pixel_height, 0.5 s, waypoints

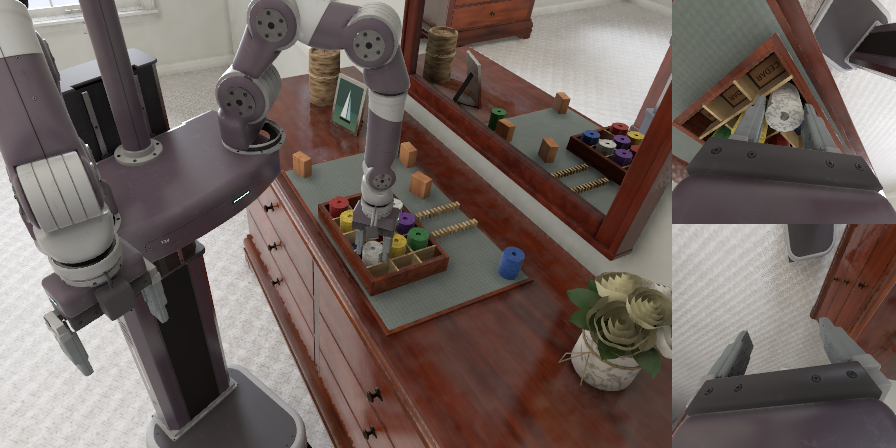R -257 516 380, 0 100 0, 65 0 76, 94. L 101 804 839, 1 100 0, -94 1 35, 51. Base. Camera 877, 1 65 76, 100 -2 0

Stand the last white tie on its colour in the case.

R121334361500500500500 L372249072500501500515 B500500500
